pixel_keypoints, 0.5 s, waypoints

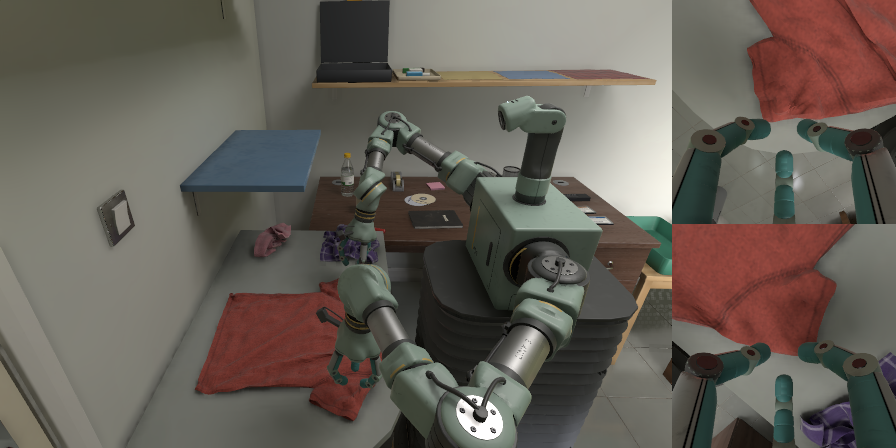R 56 121 1189, -17 91 38, -27 -41 87, 30, tips 0 -23 147, 20 12 147, -20 12 147. L 38 314 803, -5 86 51, 12 -50 86, 30, tips 0 23 147, 20 -12 146, -20 -11 147. Base. Camera 1543, -2 -88 -48

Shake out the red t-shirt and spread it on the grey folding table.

R529502493526562494521546501t500499499i500500500m500500500 L530660503528711496528737502t500500500i500500500m500500500 B500500500
